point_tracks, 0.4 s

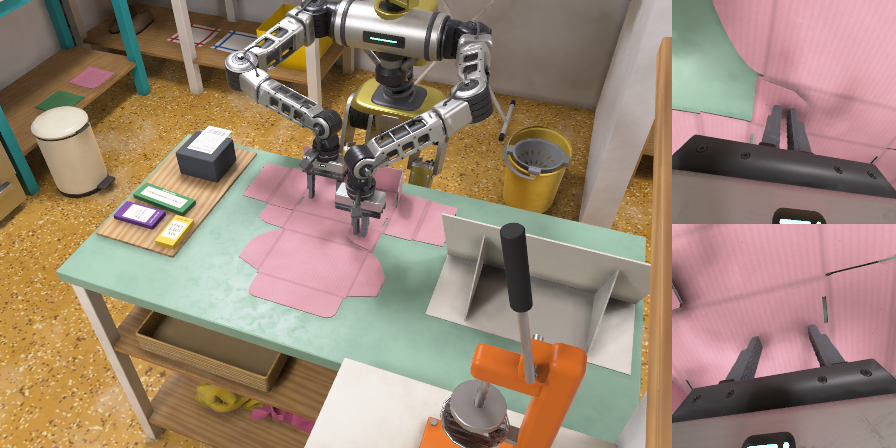R -29 -73 1593, -3 81 58, -93 -23 28, 65. L 60 15 1481, 2 73 68, -93 -24 29, 10. Base. Camera 1062, -2 -72 -69
0: (324.9, 155.3, 1.523)
1: (339.2, 198.9, 1.581)
2: (309.2, 191.8, 1.605)
10: (359.6, 191.7, 1.399)
11: (353.7, 227.9, 1.485)
12: (365.3, 230.8, 1.476)
base: (0.000, 0.000, 0.000)

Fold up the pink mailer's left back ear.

0: (324.6, 158.3, 1.531)
1: (339.0, 201.4, 1.589)
2: (309.0, 194.5, 1.613)
10: (376.3, 167.5, 1.450)
11: (355.7, 207.1, 1.524)
12: (387.9, 214.9, 1.499)
